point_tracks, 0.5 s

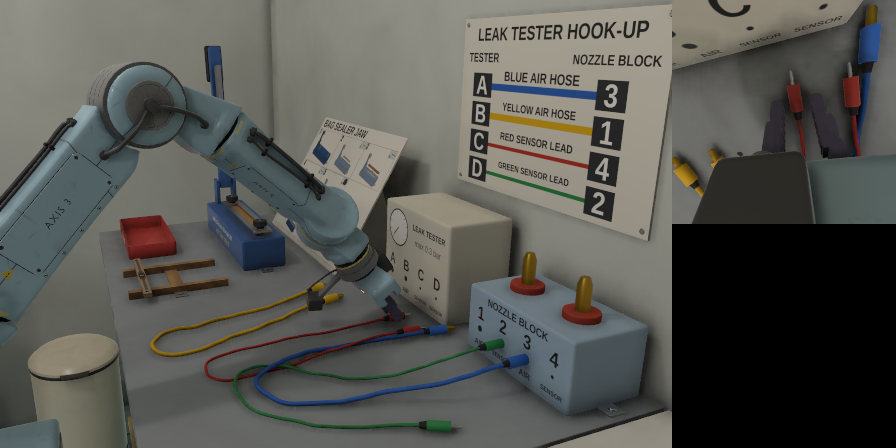R 85 136 1019, 51 74 43, 38 25 -89, 26. Base. Camera 432, 0 -96 -27
0: (349.6, 252.9, 0.967)
1: (380.0, 300.2, 1.039)
2: (392.5, 310.5, 0.998)
base: (0.000, 0.000, 0.000)

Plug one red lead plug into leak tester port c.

0: (352.3, 257.1, 0.969)
1: (385.7, 306.7, 1.030)
2: (391.3, 311.2, 1.013)
